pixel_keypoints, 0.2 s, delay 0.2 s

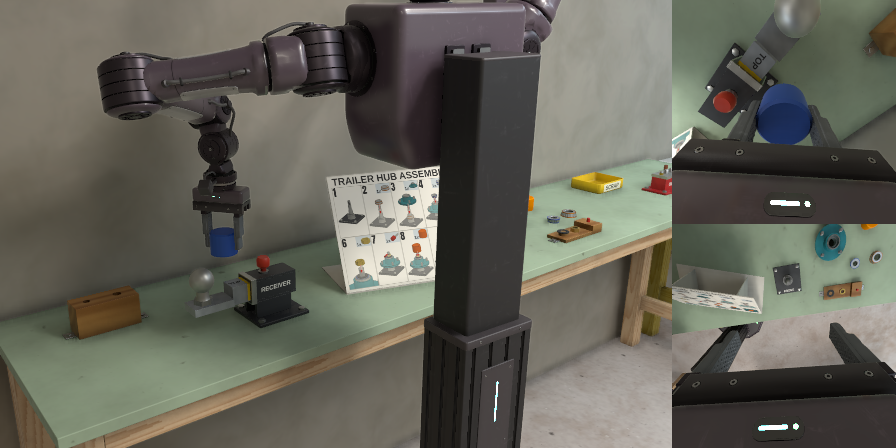R 419 -453 1756, 0 95 31, 84 -17 52, 110. L -238 38 1480, 0 95 32, -96 -8 25, 56. Base. Camera 658, 0 -95 -31

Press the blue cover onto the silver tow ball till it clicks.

R668157500646232500682229500 L365444440353529440384533443 B500500500
